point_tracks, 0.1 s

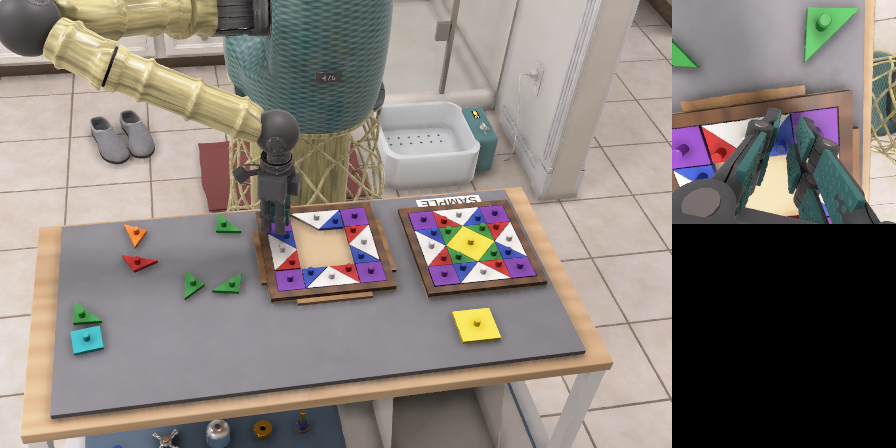R -127 -6 1767, -6 73 68, 24 -65 72, 19. Base. Camera 2124, 6 -73 -68
0: (275.2, 175.8, 1.686)
1: (271.6, 226.1, 1.753)
2: (277.0, 214.0, 1.781)
base: (0.000, 0.000, 0.000)

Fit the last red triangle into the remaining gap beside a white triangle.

0: (255.9, 175.6, 1.673)
1: (249.8, 229.1, 1.733)
2: (262.0, 211.2, 1.775)
